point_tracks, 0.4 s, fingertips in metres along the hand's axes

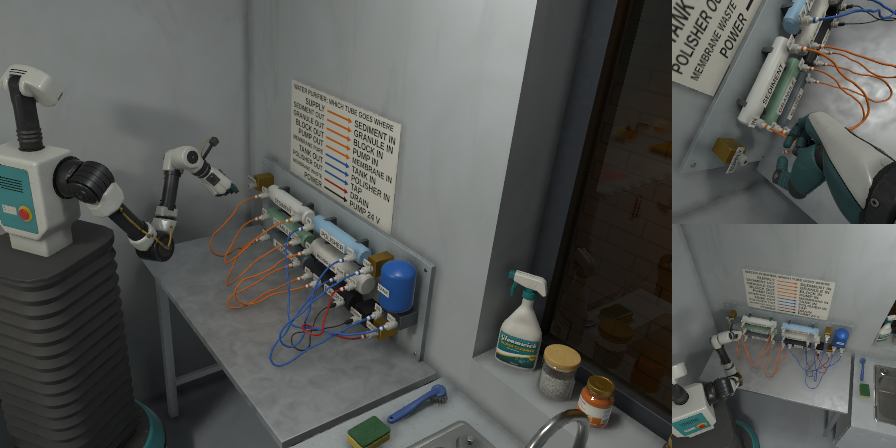R -378 -146 2165, 18 4 98, 68 72 -15, 6, tips 18 33 106, 18 62 108, 6 44 74, -10 40 66, -22 39 60. Base. Camera 1970, 5 -90 -44
0: (217.4, 178.4, 2.048)
1: (227.4, 179.7, 2.167)
2: (232.1, 184.8, 2.164)
3 thumb: (0.018, 0.033, 0.106)
4 index: (0.018, 0.062, 0.108)
5 middle: (0.006, 0.044, 0.074)
6 ring: (-0.010, 0.040, 0.066)
7 little: (-0.022, 0.039, 0.060)
base: (0.000, 0.000, 0.000)

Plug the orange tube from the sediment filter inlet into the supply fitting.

0: (217.9, 178.5, 2.050)
1: (227.9, 179.9, 2.170)
2: (232.6, 184.9, 2.166)
3 thumb: (0.017, 0.033, 0.106)
4 index: (0.017, 0.062, 0.108)
5 middle: (0.006, 0.044, 0.075)
7 little: (-0.021, 0.039, 0.060)
base: (0.019, -0.004, 0.096)
